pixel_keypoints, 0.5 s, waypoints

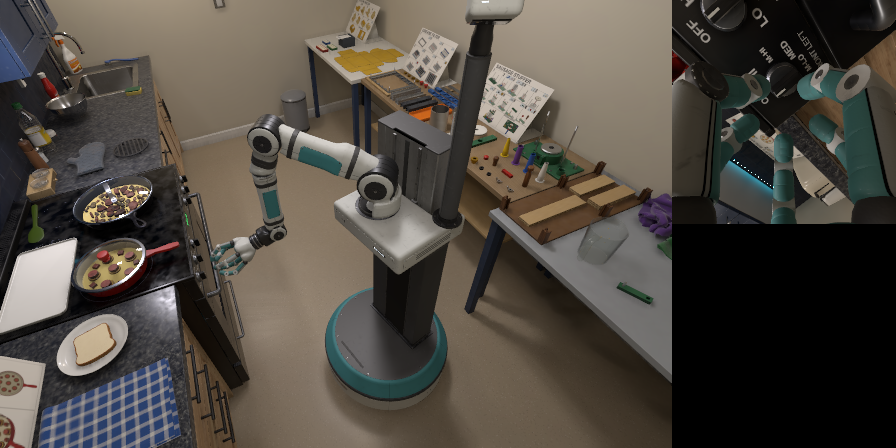R -440 152 1376, -85 53 -1, 39 62 -68, 45, tips 0 -31 146, 29 -9 146, 18 25 146, -18 24 146, -29 -9 146. Base. Camera 1125, -7 -72 -70

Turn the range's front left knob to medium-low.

R396549497367566495369581500t500501501i500500501m500500501r500500501l500500500 B500500500
